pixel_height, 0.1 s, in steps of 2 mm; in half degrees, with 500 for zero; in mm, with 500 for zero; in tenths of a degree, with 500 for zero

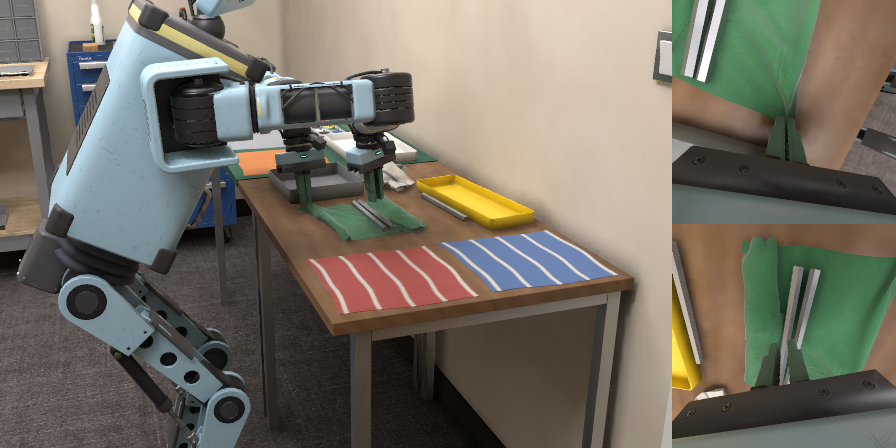R 84 546 1720, 11 99 5, -74 12 -66, 12. L -81 579 1789, 11 97 -22, -90 1 -44, 2. Base. Camera 1381, 0 34 94, 100 1 0

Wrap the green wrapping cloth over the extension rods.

R376194418498489501502 L305199401500500500499 B500500500
